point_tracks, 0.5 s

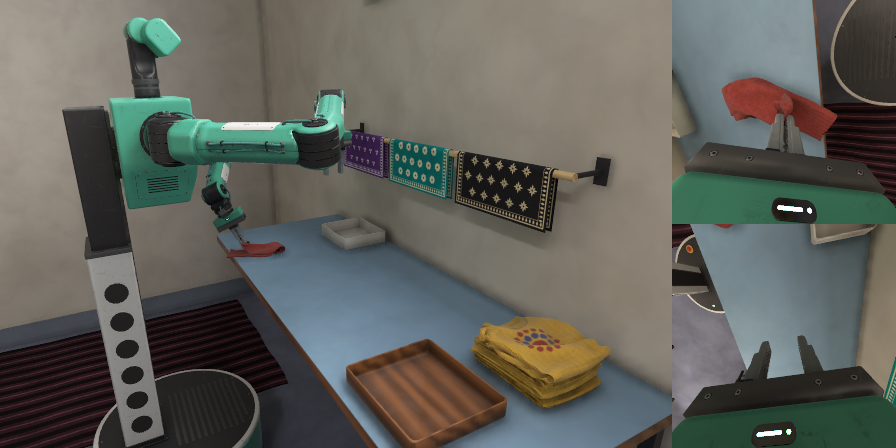R -8 -169 1397, 3 95 32, 89 -17 43, 40. L -357 64 1701, 44 84 31, -89 44 7, 3. Base. Camera 637, -3 -95 -31
0: (331.3, 130.6, 1.358)
1: (323.7, 170.5, 1.384)
2: (340.8, 168.2, 1.410)
10: (225.5, 213.1, 1.664)
11: (239.0, 241.1, 1.702)
12: (244.3, 238.5, 1.700)
base: (0.000, 0.000, 0.000)

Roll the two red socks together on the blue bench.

0: (331.2, 130.6, 1.358)
1: (323.7, 170.4, 1.384)
2: (340.7, 168.2, 1.410)
10: (224.7, 217.5, 1.670)
11: (235.5, 246.4, 1.708)
12: (244.4, 242.3, 1.706)
